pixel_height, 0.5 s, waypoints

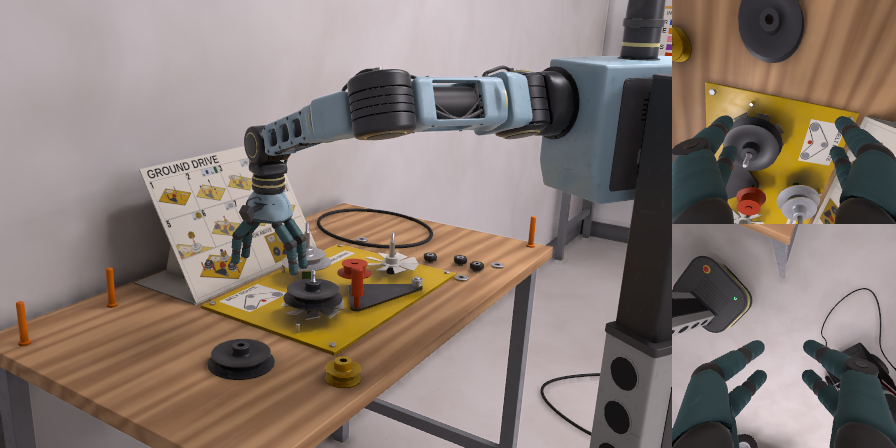R 744 442 1703, 0 100 0, 27 0 96, 39, tips 19 -28 131, 19 28 131, -19 28 131, -19 -28 131. L -116 467 1248, 0 100 1, -91 0 41, 106, tips 19 61 131, 19 -61 131, -19 -61 131, -19 61 131. Base. Camera 608, 1 30 95, 100 -2 0

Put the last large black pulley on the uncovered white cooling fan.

R632192166i500500500m500500500r500499500 L243301108499500500499t500500500i500500500m500500500r500500500
